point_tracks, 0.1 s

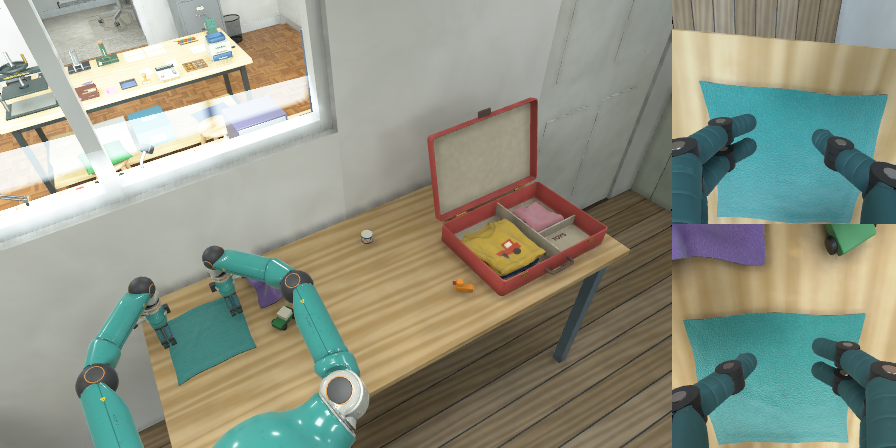R -349 272 1568, 9 73 68, 48 56 -67, 47, tips 0 -32 146, 12 32 147, -12 32 147. L -546 362 1503, 8 74 67, -49 -56 67, 47, tips 0 33 145, 12 -31 147, -12 -32 146. Base. Camera 1334, -9 -74 -67
0: (222.8, 280.6, 1.486)
1: (228.5, 296.9, 1.590)
2: (235.1, 310.4, 1.545)
3: (0.000, -0.032, 0.146)
4: (0.012, 0.032, 0.147)
5: (-0.012, 0.032, 0.147)
10: (154.1, 311.9, 1.423)
11: (164.2, 327.2, 1.526)
12: (169.3, 342.1, 1.480)
13: (0.000, 0.033, 0.145)
14: (0.012, -0.031, 0.147)
15: (-0.012, -0.032, 0.146)
base: (0.000, 0.000, 0.000)

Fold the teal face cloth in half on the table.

0: (224.5, 285.2, 1.508)
1: (230.0, 300.8, 1.612)
2: (236.5, 314.3, 1.568)
10: (157.1, 316.1, 1.445)
11: (166.9, 330.8, 1.548)
12: (171.9, 345.7, 1.503)
14: (0.012, -0.032, 0.147)
15: (-0.012, -0.031, 0.146)
